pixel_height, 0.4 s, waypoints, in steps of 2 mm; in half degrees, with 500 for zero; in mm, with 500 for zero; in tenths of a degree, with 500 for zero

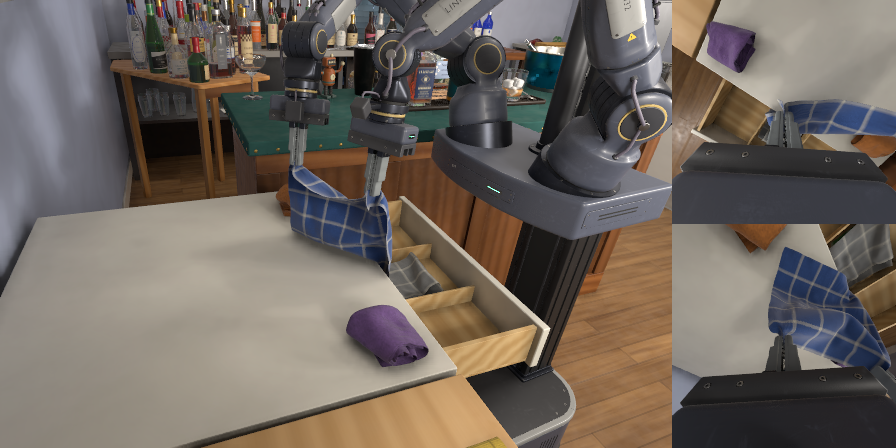R -66 322 836, -5 97 -22, 98 0 -22, 2. L 79 323 708, -10 99 -12, -76 0 65, 2. Base. Camera 1301, 2 49 87, 100 -4 0

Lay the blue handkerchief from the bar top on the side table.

R253225434484515505499 L325265433493500507498 B500500500
